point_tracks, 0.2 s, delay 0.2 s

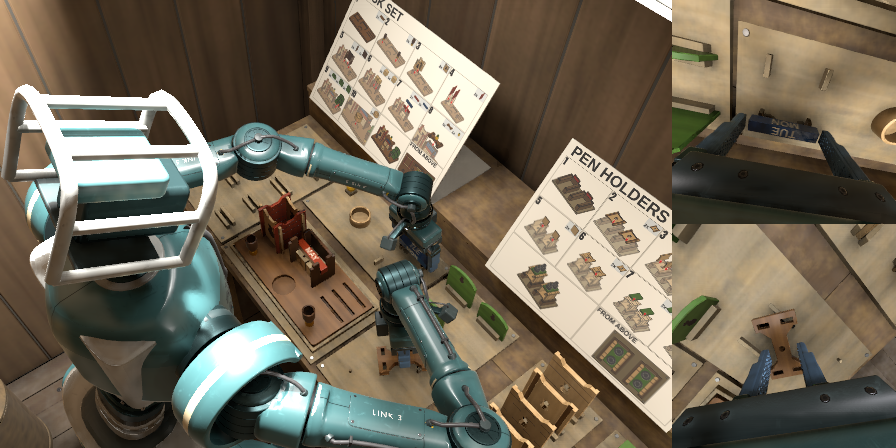R 126 240 1254, 11 70 71, 4 71 -70, 36. L 168 52 1410, 10 54 84, -59 -64 49, 101. Base. Camera 1191, -1 -60 -80
0: (399.3, 312.3, 1.169)
1: (400.5, 338.2, 1.274)
2: (403.8, 363.5, 1.235)
10: (413.9, 216.5, 1.309)
11: (396.2, 229.0, 1.439)
12: (433.1, 266.9, 1.380)
base: (0.000, 0.000, 0.000)

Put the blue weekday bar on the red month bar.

0: (399.3, 312.2, 1.169)
1: (400.5, 338.1, 1.274)
2: (403.8, 363.4, 1.235)
10: (413.7, 217.2, 1.312)
11: (396.0, 229.6, 1.442)
12: (432.9, 267.4, 1.382)
